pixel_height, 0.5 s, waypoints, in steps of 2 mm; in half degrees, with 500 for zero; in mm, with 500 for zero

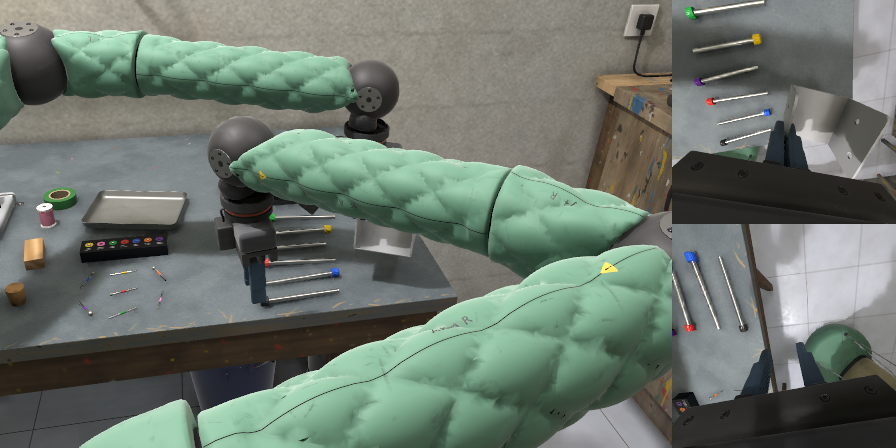R -97 540 716, 4 100 1, 32 0 -95, 34. L 58 519 901, -1 100 1, 98 1 -21, 3. Camera 1402, 2 52 86, 100 -3 0

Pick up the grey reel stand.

R256280413500500500500 L303169463501549497497
